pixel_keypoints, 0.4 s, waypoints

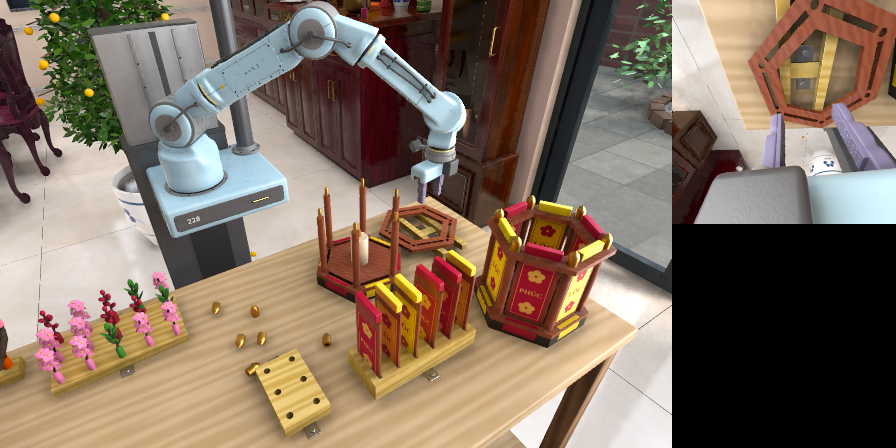R 246 -83 1002, 4 82 57, -76 39 -52, 48. Camera 615, -4 -82 -57

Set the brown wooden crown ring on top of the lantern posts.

R611393548614451544598465545
